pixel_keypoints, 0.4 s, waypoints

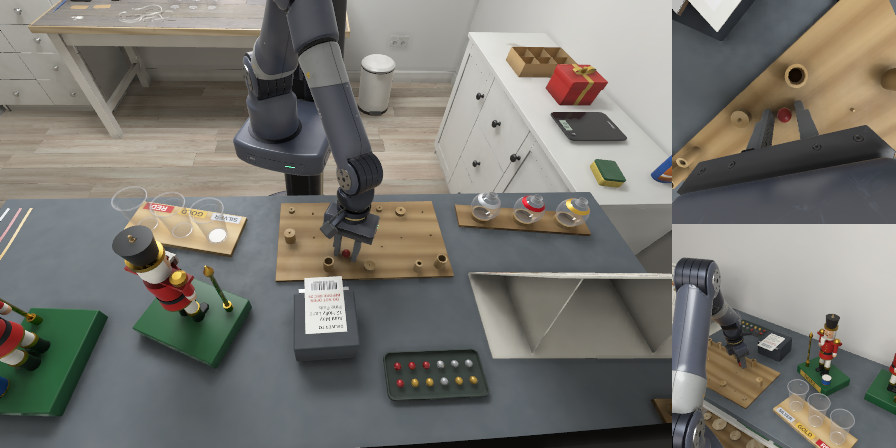R 23 68 757, -9 72 68, -94 -29 18, 32. Base. Camera 667, 3 -61 -79

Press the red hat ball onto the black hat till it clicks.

R515485500513544504504539496
